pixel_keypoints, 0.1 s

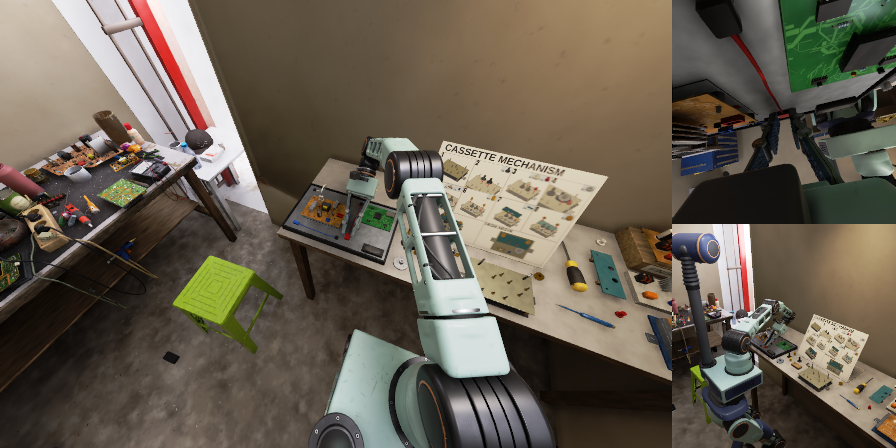R 46 18 761, -28 96 5, 94 29 -21, 19. Base. Camera 1463, 0 -60 -80

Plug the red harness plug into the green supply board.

R523456498509505497515508502 B500500500
